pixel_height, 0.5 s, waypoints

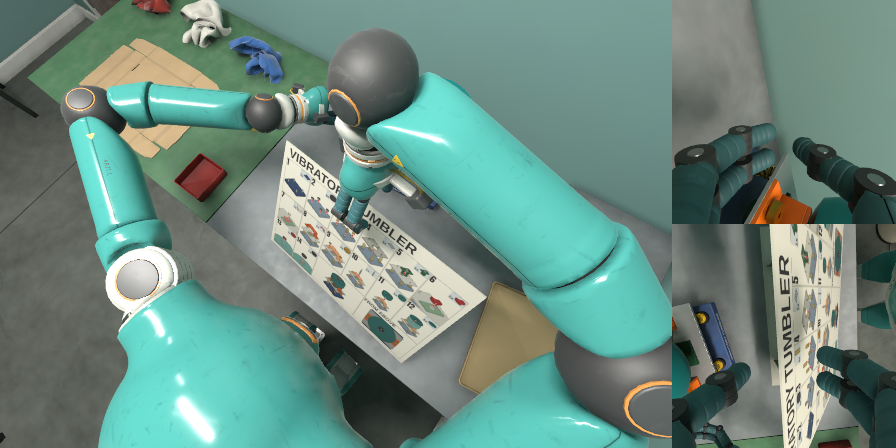R 11 425 184, 1 100 -1, -68 0 -73, 53, tips 0 -36 145, 12 34 147, -12 34 147. L -19 591 519, 75 47 47, 39 -88 26, 13, tips 0 16 145, 12 -14 147, -12 -14 147. Base. Camera 728, -10 94 33, 99 10 0

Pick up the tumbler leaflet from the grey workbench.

R367205280501500501489t500505500i500495500m500495500 L353101137500500500501t500500500i500500500m500500500 B500500500
